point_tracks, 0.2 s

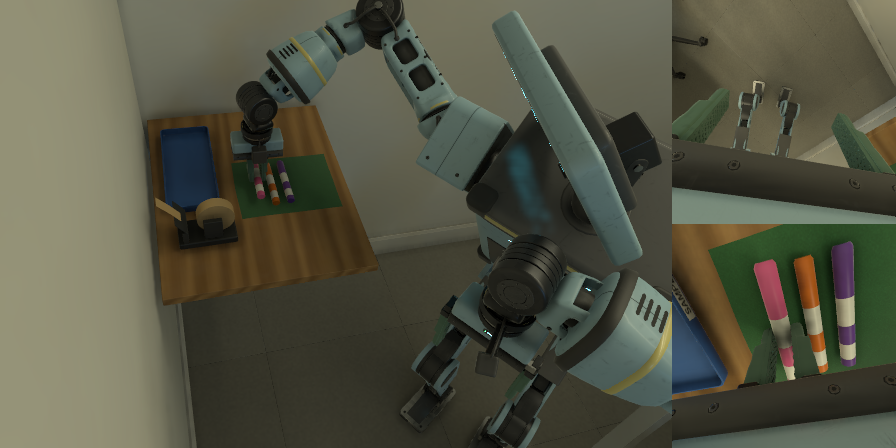R -187 -115 1322, -10 66 75, 96 -12 24, 16. L 197 194 787, -9 66 74, -76 -53 37, 110. Base. Camera 963, 10 -66 -74
0: (255.9, 135.0, 1.233)
1: (248.4, 175.1, 1.318)
2: (263.8, 173.6, 1.326)
10: (501.6, 315.0, 0.698)
11: (436.4, 333.0, 0.812)
12: (515.2, 390.4, 0.763)
base: (0.000, 0.000, 0.000)

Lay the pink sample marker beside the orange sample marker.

0: (256.2, 143.0, 1.242)
1: (249.6, 182.3, 1.327)
2: (263.2, 180.8, 1.335)
10: (501.5, 314.9, 0.698)
11: (436.3, 332.8, 0.812)
12: (515.1, 390.3, 0.763)
